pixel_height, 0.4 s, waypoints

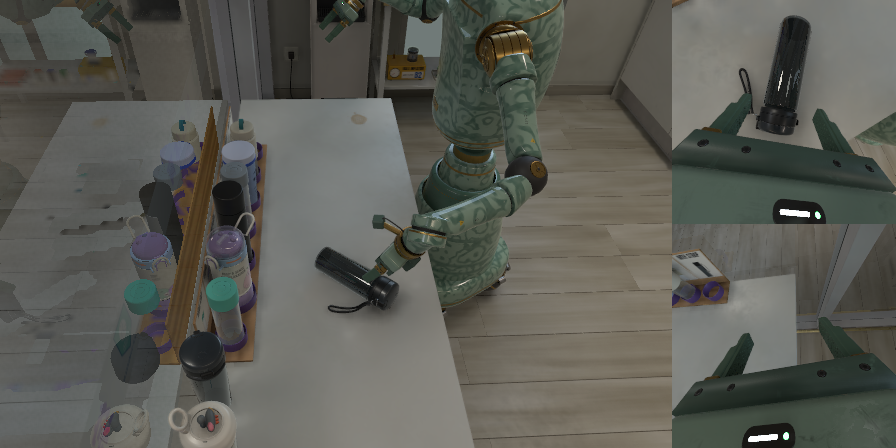R -19 810 1765, -68 71 -16, -23 1 97, 92. L 122 944 817, -39 87 30, 61 1 79, 87. Base. Camera 1074, 1 70 71, 100 -2 0

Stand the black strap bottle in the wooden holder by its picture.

R325031264 L367280051499501499500 B500500500
